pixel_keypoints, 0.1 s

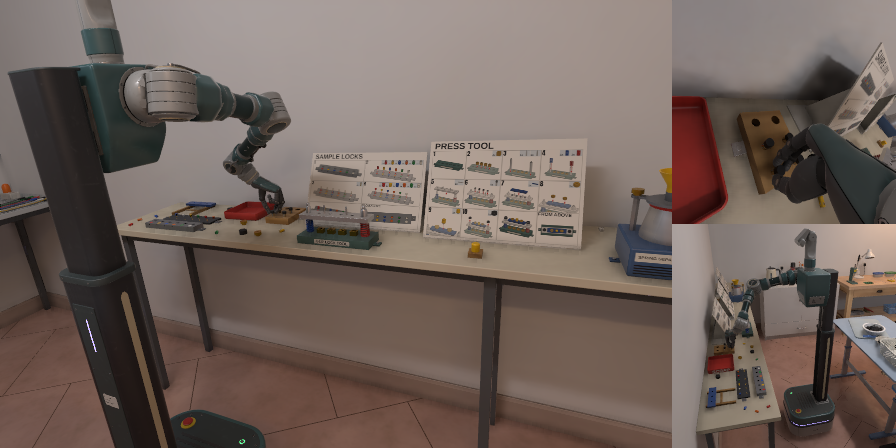R -236 -53 1527, 8 95 31, 96 -16 22, 8, tips 15 33 124, 24 55 126, 7 57 125, -10 40 62, -21 39 57. Base. Camera 457, -8 -95 -31

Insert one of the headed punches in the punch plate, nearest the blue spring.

R432427498434474499438474497t501509497i499494498m500496498r500500497l501500498
